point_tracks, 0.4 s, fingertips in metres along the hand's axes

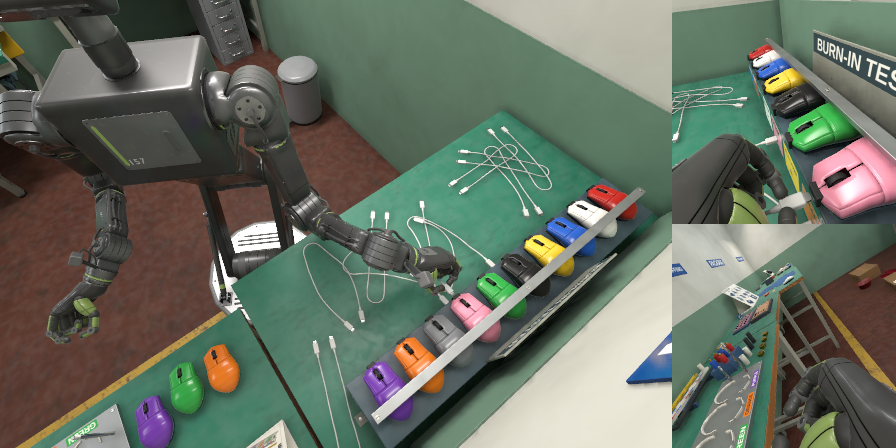R -590 270 743, 26 95 -15, -96 25 -8, 10, tips 17 29 106, 18 65 108, 7 43 74, -10 40 66, -21 40 59. L 257 147 761, 39 75 54, -81 56 -19, 2, tips 18 -33 107, 18 -57 109, 7 -45 63, -10 -43 56, -22 -42 51. Base. Camera 855, -5 -48 -87
0: (68.1, 289.7, 0.761)
1: (82.3, 339.8, 0.744)
2: (68.9, 343.5, 0.742)
3 thumb: (0.017, 0.029, 0.106)
4 index: (0.018, 0.065, 0.108)
5 middle: (0.007, 0.043, 0.074)
6 ring: (-0.010, 0.040, 0.066)
7 little: (-0.021, 0.040, 0.059)
10: (433.6, 250.0, 0.696)
11: (441.5, 289.0, 0.759)
12: (448.7, 283.3, 0.763)
13 thumb: (0.018, -0.033, 0.107)
14 index: (0.018, -0.057, 0.109)
15 middle: (0.007, -0.045, 0.063)
16 ring: (-0.010, -0.043, 0.056)
17 little: (-0.022, -0.042, 0.051)
base: (0.000, 0.000, 0.000)

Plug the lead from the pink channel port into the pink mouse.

0: (68.0, 289.6, 0.761)
1: (82.2, 339.6, 0.745)
2: (68.8, 343.3, 0.742)
4 index: (0.017, 0.065, 0.108)
10: (435.6, 251.7, 0.693)
11: (443.7, 290.6, 0.756)
12: (450.3, 285.4, 0.760)
13 thumb: (0.019, -0.041, 0.104)
14 index: (0.020, -0.049, 0.104)
17 little: (-0.021, -0.042, 0.051)
